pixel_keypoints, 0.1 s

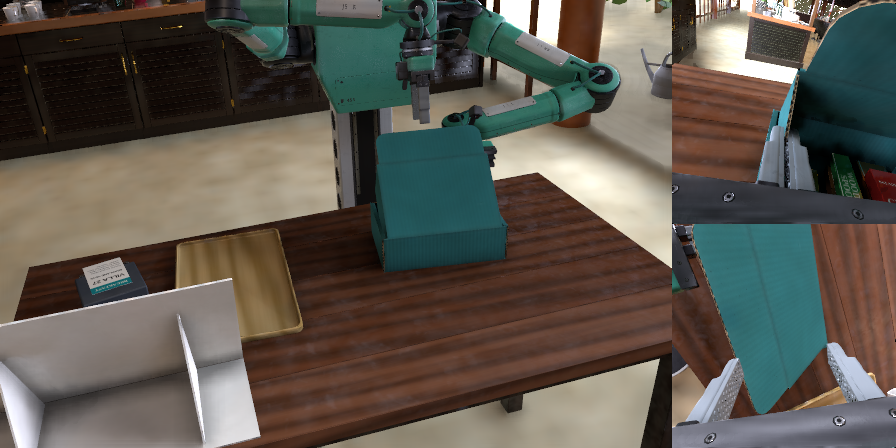R 178 -226 1347, 9 96 25, 3 25 -97, 80. L 325 -102 1432, 13 61 -78, -99 8 -10, 2. Base. Camera 749, -7 -88 -48

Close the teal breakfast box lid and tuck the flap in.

R595261499593346498603353498 L630388500642432500648431500 B500500500
